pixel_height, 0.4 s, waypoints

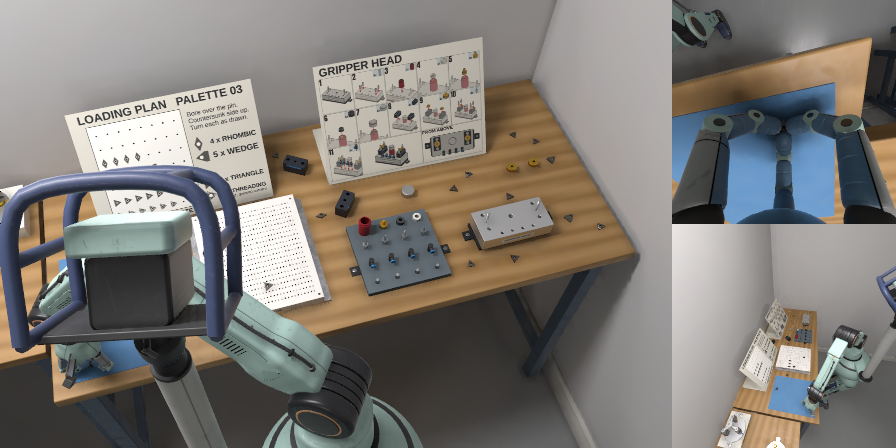R -531 1409 592, -1 100 0, -89 -1 45, 7, tips 0 -12 132, 10 6 132, -10 6 132. Base. Camera 1409, 0 83 56, 100 1 0

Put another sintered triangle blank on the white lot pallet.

R092358011500500500493t500504498i495497496m505497497 B500500500
